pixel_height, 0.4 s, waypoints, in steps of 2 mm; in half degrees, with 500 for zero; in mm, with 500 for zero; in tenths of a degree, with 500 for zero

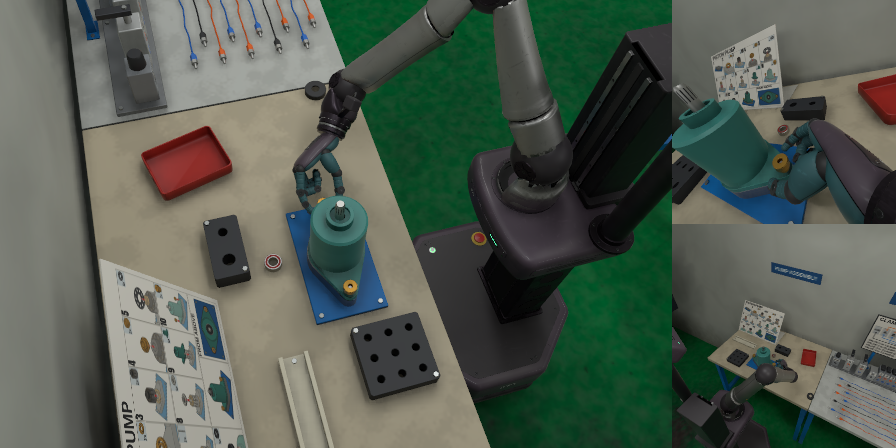R 23 1102 663, 29 56 -78, -94 0 -35, 29, tips 15 16 124, 15 77 126, 6 44 73, -10 40 62, -22 39 56. Base. Camera 2022, 4 87 49, 100 -4 0

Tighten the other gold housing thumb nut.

R322203459494471497499t500501500i500499500m500500501r500500503l500501502 B500500499
